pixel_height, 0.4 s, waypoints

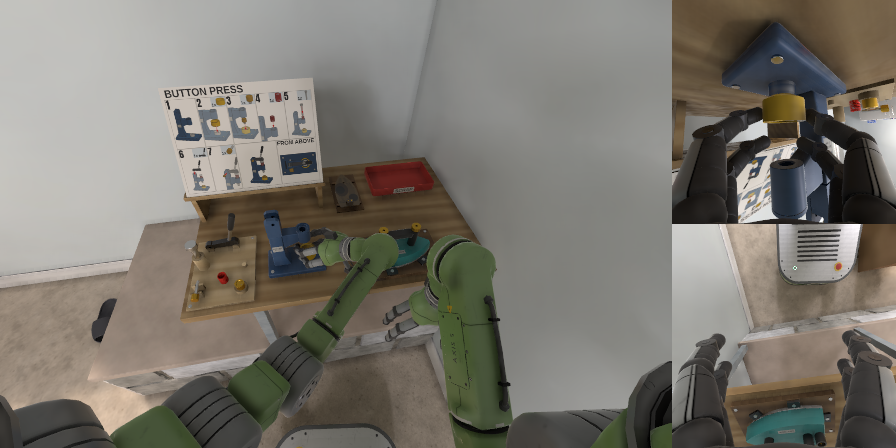R 188 608 230, 0 100 0, -100 0 -3, 126, tips 18 -74 147, 18 74 147, -18 74 147, -18 -74 147. L -85 639 475, -74 51 44, -55 -9 -83, 43, tips 18 29 147, 18 -30 147, -18 -24 146, -18 23 145. Base. Camera 706, 0 75 66, 100 0 0

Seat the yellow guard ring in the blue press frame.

R421327098 L303244067500501500485t500495499i500507499m500501500r500499500 B500500500
